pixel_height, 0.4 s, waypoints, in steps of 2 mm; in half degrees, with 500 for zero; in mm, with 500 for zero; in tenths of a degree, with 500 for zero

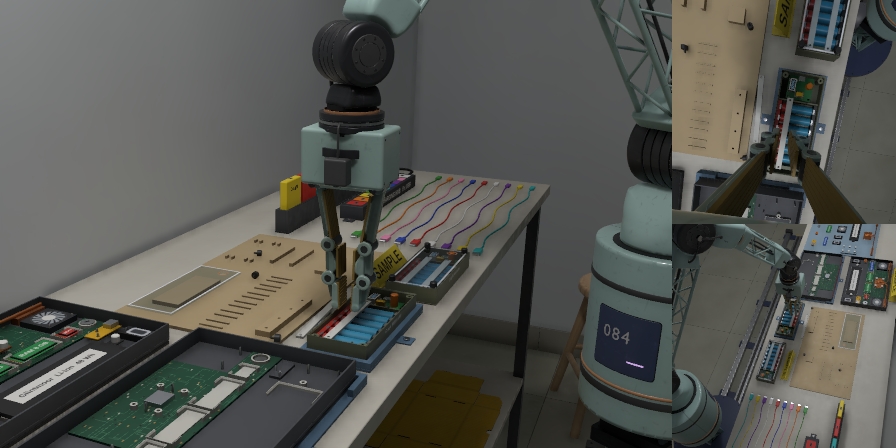R 27 409 1065, 1 100 0, 93 -1 -37, 17. Base. Camera 1299, 1 28 96, 100 -2 0

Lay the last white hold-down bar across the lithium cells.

R340284447494448485540 B500500500
